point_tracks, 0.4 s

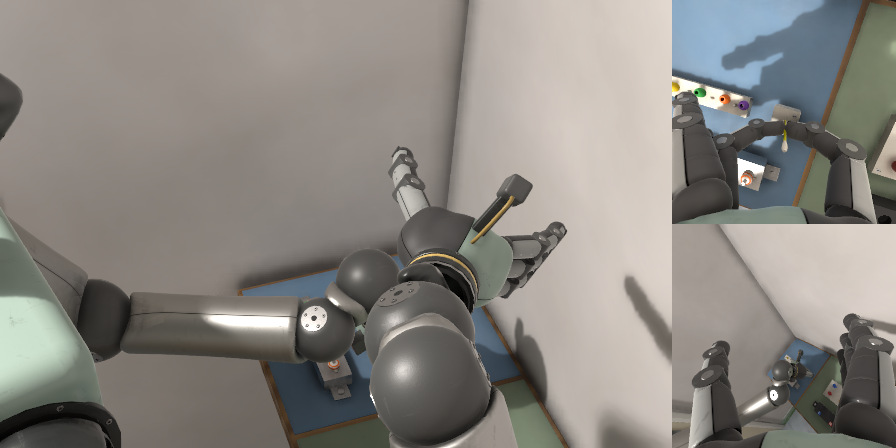R 121 -15 932, 27 -40 88, 83 55 0, 126, tips 0 -75 145, 23 74 147, 0 74 147, -23 74 147. L 92 184 1411, 23 50 83, 49 68 -55, 0, tips 0 10 128, 23 -95 135, 0 -6 130, -23 -92 138. Base. Camera 1902, 1 -74 -67
0: (447.2, 265.0, 0.827)
1: (402.6, 161.3, 0.933)
2: (539.0, 251.6, 0.932)
3: (0.000, -0.075, 0.145)
4: (0.023, 0.074, 0.147)
5: (0.000, 0.074, 0.147)
6: (-0.023, 0.074, 0.147)
10: (386.1, 321.7, 1.311)
11: (406.6, 365.0, 1.405)
12: (398.9, 353.9, 1.416)
13: (0.000, 0.010, 0.128)
14: (0.023, -0.095, 0.135)
15: (0.000, -0.006, 0.130)
16: (-0.023, -0.092, 0.138)
base: (0.000, 0.000, 0.000)

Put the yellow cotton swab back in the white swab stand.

0: (447.2, 264.8, 0.827)
1: (402.6, 161.4, 0.932)
2: (539.2, 251.7, 0.932)
10: (385.7, 319.6, 1.308)
11: (406.4, 363.2, 1.402)
12: (398.5, 351.8, 1.414)
13: (0.000, 0.003, 0.124)
14: (0.023, -0.089, 0.139)
15: (0.000, 0.007, 0.122)
16: (-0.023, -0.089, 0.140)
